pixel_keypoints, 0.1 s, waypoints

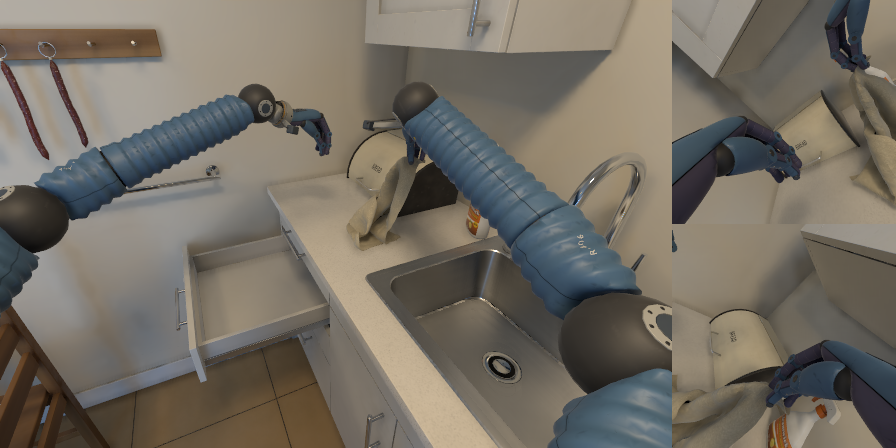R 196 -173 845, 13 61 78, 32 -77 56, 1, tips 15 34 144, 23 50 142, 6 50 142, -11 45 138. L -40 -208 926, 33 63 70, -65 69 -32, 0, tips 15 -39 143, 24 -47 143, 5 -47 143, -10 -46 137. Camera 1457, 0 -86 -51

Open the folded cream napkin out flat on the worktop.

R576334496572398498574393493t501511499i499495498m500497499r500499500 L468336498482393498487386498t499505499i500499500m500499500r500498500
